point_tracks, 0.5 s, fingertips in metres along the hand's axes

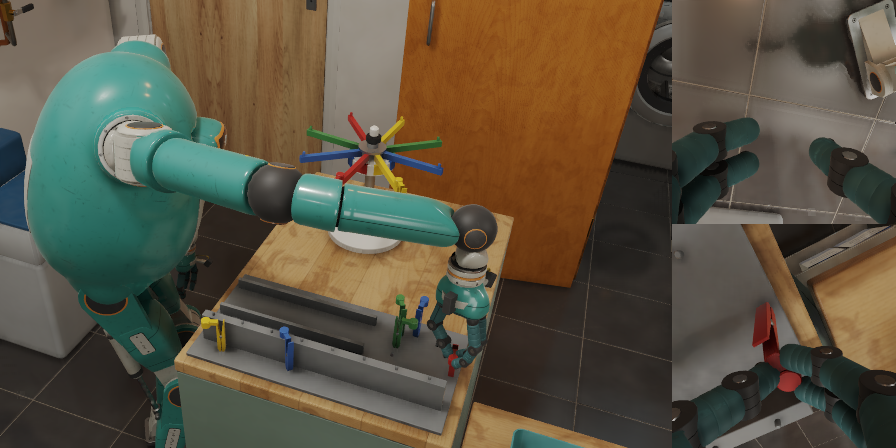R 195 213 1163, -4 88 47, 74 34 -58, 3, tips 0 -11 144, 12 5 145, -12 13 147. L -467 204 2186, -11 85 51, -17 49 -85, 30, tips 0 24 146, 12 -23 147, -12 -23 147. Base. Camera 1829, 5 -81 -58
0: (462.1, 291.4, 1.107)
1: (447.1, 349.1, 1.169)
2: (458.7, 355.3, 1.156)
3 thumb: (0.000, -0.011, 0.144)
4 index: (0.012, 0.005, 0.145)
5 middle: (-0.012, 0.013, 0.147)
10: (184.7, 256.7, 2.124)
11: (182.0, 293.2, 2.165)
12: (187.6, 284.0, 2.207)
13 thumb: (0.000, 0.024, 0.146)
14 index: (0.012, -0.023, 0.147)
15 middle: (-0.012, -0.023, 0.147)
base: (0.000, 0.000, 0.000)

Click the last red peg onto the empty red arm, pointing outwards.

0: (434.1, 237.7, 1.114)
1: (442.4, 302.5, 1.163)
2: (452.4, 304.6, 1.149)
3 thumb: (0.000, 0.010, 0.133)
4 index: (0.012, -0.009, 0.138)
5 middle: (-0.012, -0.006, 0.138)
10: (184.7, 256.6, 2.124)
11: (181.9, 293.2, 2.165)
12: (187.6, 283.9, 2.208)
